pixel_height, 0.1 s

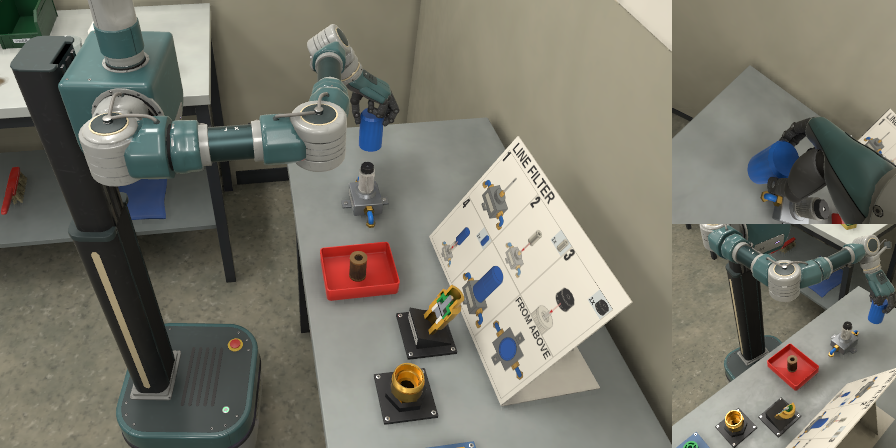R 97 819 1181, 0 100 -1, 100 0 4, 48, tips 15 15 125, 24 79 125, 6 78 125, -9 40 58, -21 40 53. Base. Camera 968, 1 70 71, 100 -1 0

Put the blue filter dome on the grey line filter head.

R371110192500463500485t504542486i498476495m499479493r500501499l500500499 B500500500
